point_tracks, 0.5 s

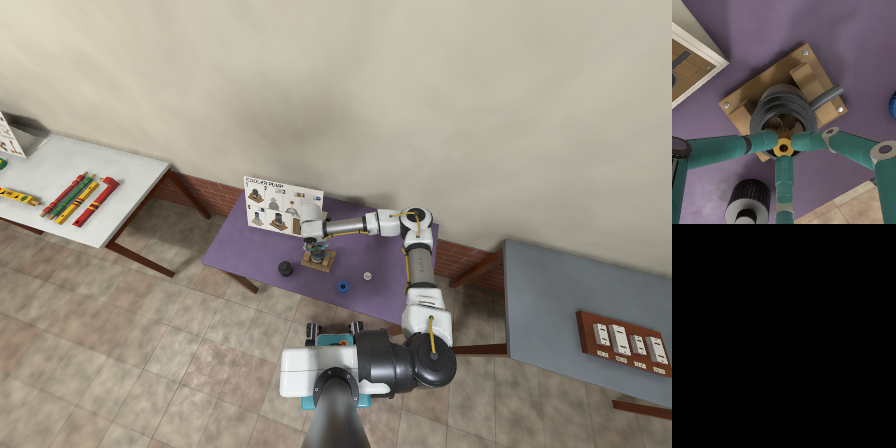R -93 109 1138, 0 48 88, 18 86 -47, 11, tips 0 -12 199, 9 8 199, -10 6 199. Base. Camera 1216, 0 -48 -88
0: (313.4, 234.9, 1.032)
1: (315.0, 242.9, 1.145)
2: (316.0, 248.9, 1.130)
3: (0.000, -0.012, 0.199)
4: (0.009, 0.008, 0.199)
5: (-0.010, 0.006, 0.199)
base: (0.000, 0.000, 0.000)

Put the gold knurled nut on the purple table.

0: (313.4, 234.7, 1.031)
1: (313.3, 245.3, 1.137)
2: (317.4, 246.1, 1.135)
3: (0.000, 0.004, 0.193)
4: (-0.009, -0.006, 0.190)
5: (0.008, -0.005, 0.191)
